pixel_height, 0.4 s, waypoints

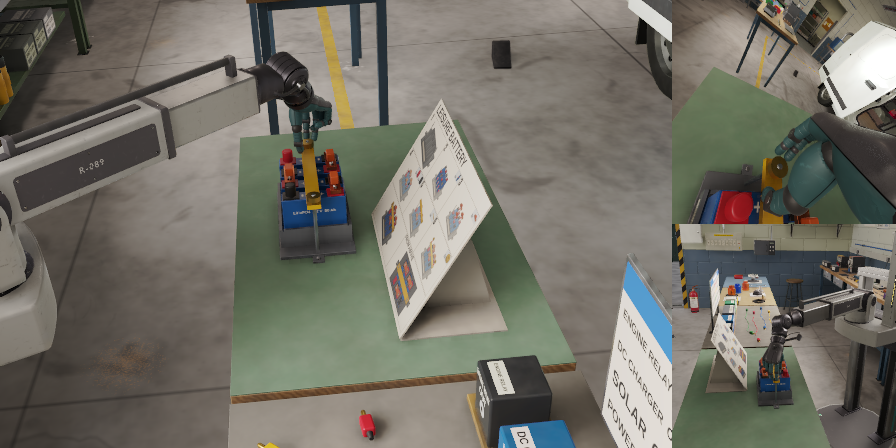R -107 807 1627, -1 100 1, 34 0 94, 43, tips 15 10 122, 24 68 123, 6 69 123, -9 32 78, -18 32 71. Base. Camera 949, -3 54 84, 100 5 0

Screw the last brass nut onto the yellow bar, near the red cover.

R306139140500500500486t500508500i500492499m500494500r500500499l500500500
